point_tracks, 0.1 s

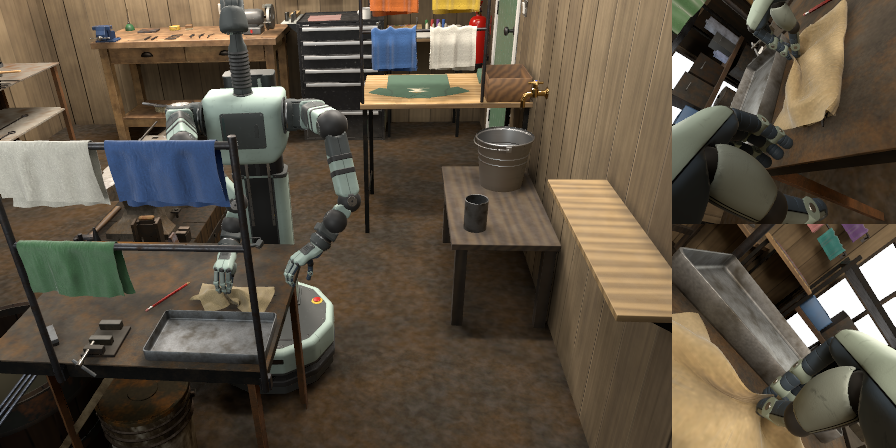R -312 192 1683, -1 99 12, -12 12 -99, 0, tips 13 29 105, 15 39 104, 4 37 105, -10 46 102. L -108 161 1710, -10 91 40, 85 -13 51, 50, tips 13 -8 105, 18 -71 106, 3 -70 105, -11 -72 102. Base. Camera 1724, -4 -88 -47
0: (226.5, 248.5, 1.668)
1: (228.2, 288.7, 1.693)
2: (226.1, 290.3, 1.673)
3: (0.013, 0.029, 0.105)
4: (0.015, 0.039, 0.104)
5: (0.004, 0.037, 0.105)
6: (-0.010, 0.046, 0.102)
10: (301.1, 241.0, 1.663)
11: (308.5, 275.7, 1.728)
12: (287.5, 280.0, 1.693)
13: (0.013, -0.008, 0.105)
14: (0.018, -0.071, 0.106)
15: (0.003, -0.070, 0.105)
16: (-0.011, -0.072, 0.102)
base: (0.000, 0.000, 0.000)

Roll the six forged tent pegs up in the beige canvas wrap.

0: (226.5, 249.5, 1.668)
1: (228.3, 289.6, 1.694)
2: (226.1, 291.3, 1.673)
3: (0.014, 0.045, 0.099)
4: (0.017, 0.029, 0.100)
5: (0.004, 0.033, 0.103)
6: (-0.010, 0.045, 0.101)
10: (301.1, 241.0, 1.663)
11: (308.5, 275.7, 1.728)
12: (287.5, 280.0, 1.692)
15: (0.003, -0.071, 0.105)
